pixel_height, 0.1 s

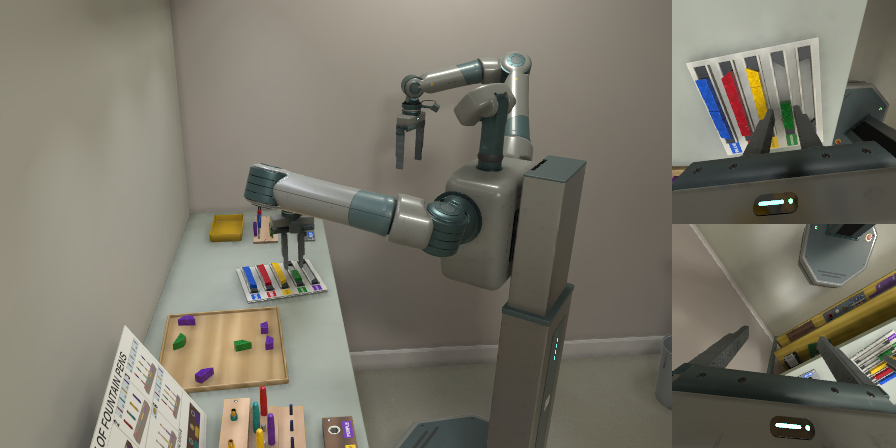R 259 583 2023, 0 100 0, -56 0 -83, 128. L -131 827 1694, 0 100 -1, 96 0 28, 36. Base. Camera 886, 0 38 93, 100 0 0

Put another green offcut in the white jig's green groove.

R408160304500500500500 L288265073500517500500 B500500500
